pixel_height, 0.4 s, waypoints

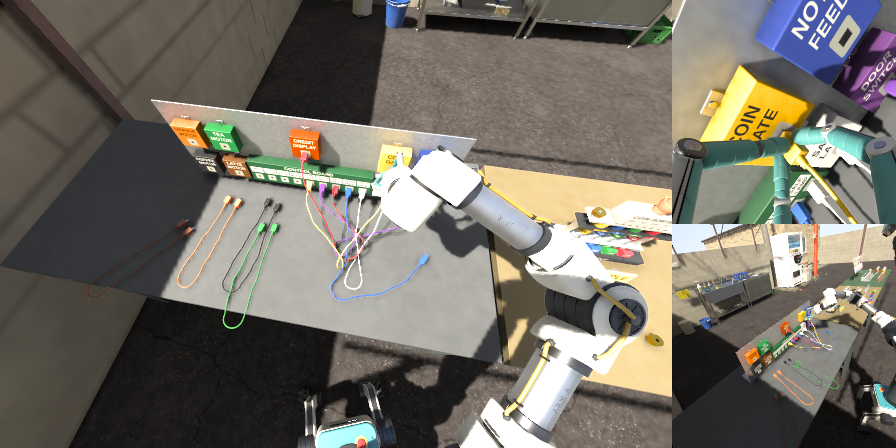R 157 539 447, 11 63 77, -9 78 -62, 6, tips 0 -1 195, 13 7 199, -12 5 200. Base. Camera 750, 0 89 46, 100 0 0

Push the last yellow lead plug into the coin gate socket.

R392169208500500500501t500505498i481489492m520491491 B500500500
